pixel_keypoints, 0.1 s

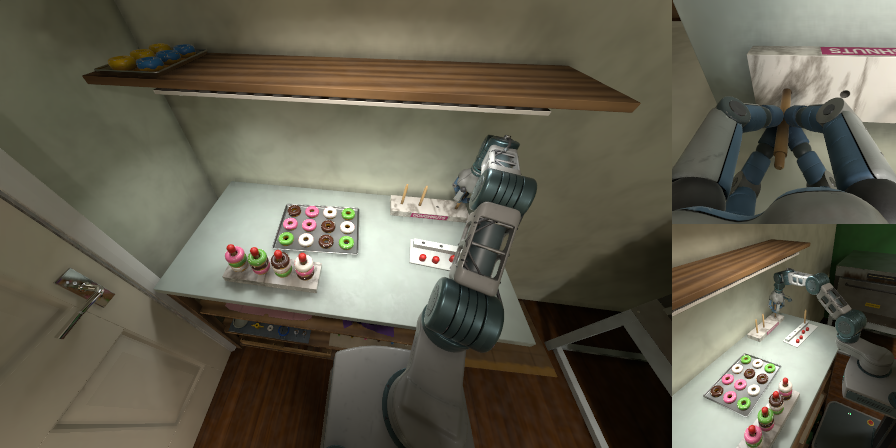R 513 -108 911, 11 47 88, -60 -67 43, 7, tips 0 -14 157, 14 0 157, 0 12 157, -13 0 157. Base. Camera 707, 0 -66 -75

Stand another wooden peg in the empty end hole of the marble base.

R637432503625461506622458500t500508496i486498492m501487492r513498492
